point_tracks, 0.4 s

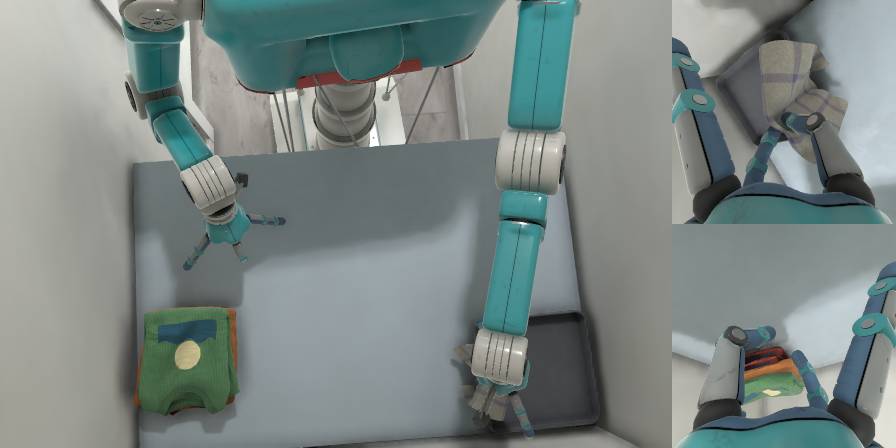R -192 45 1055, 6 52 85, 47 73 -49, 30, tips 0 -21 123, 99 0 106, 0 22 123, -99 0 106. L 295 266 957, 30 37 88, -91 39 14, 1, tips 0 5 122, 99 0 106, 0 -9 123, -98 0 107. Base. Camera 1932, 0 -13 -99
0: (221.2, 212.5, 0.953)
1: (231.2, 236.4, 1.067)
2: (241.0, 255.7, 1.043)
3: (0.000, -0.021, 0.123)
4: (0.099, 0.000, 0.106)
5: (0.000, 0.022, 0.123)
6: (-0.099, 0.000, 0.106)
10: (500.6, 364.7, 0.851)
11: (497.0, 376.2, 0.958)
12: (508.1, 372.2, 0.955)
13: (0.000, 0.005, 0.122)
14: (0.099, 0.000, 0.106)
15: (0.000, -0.009, 0.123)
16: (-0.098, 0.000, 0.107)
base: (0.000, 0.000, 0.000)

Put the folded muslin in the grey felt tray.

0: (221.2, 212.5, 0.953)
1: (231.2, 236.4, 1.067)
2: (241.0, 255.8, 1.043)
4: (0.099, 0.000, 0.105)
5: (0.000, 0.021, 0.123)
10: (519.5, 362.2, 0.859)
11: (511.7, 374.4, 0.967)
12: (522.5, 370.6, 0.965)
13: (0.000, 0.002, 0.120)
14: (0.099, 0.000, 0.105)
15: (0.000, -0.002, 0.120)
16: (-0.098, 0.000, 0.106)
